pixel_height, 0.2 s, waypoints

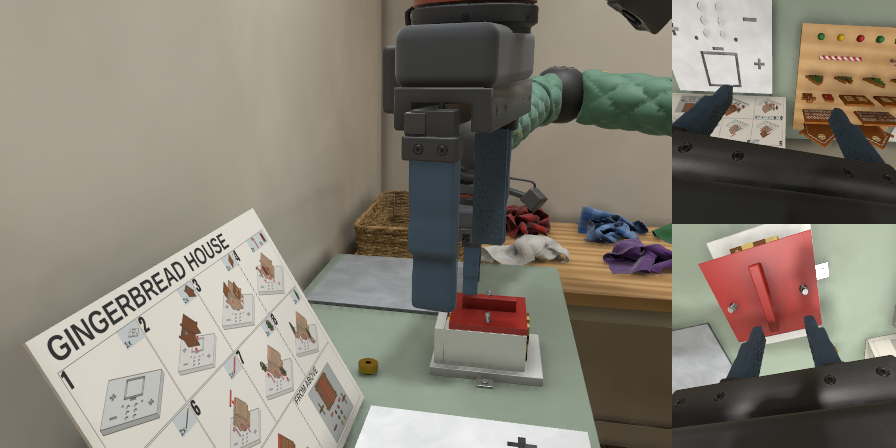R 197 321 884, 0 100 0, -27 0 -96, 45. L 72 106 340, 0 100 0, -43 0 -90, 110. Base. Camera 453, 0 25 97, 100 2 0

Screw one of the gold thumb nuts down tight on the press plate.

R439294112500502500500 L463251346500500500500 B500500500
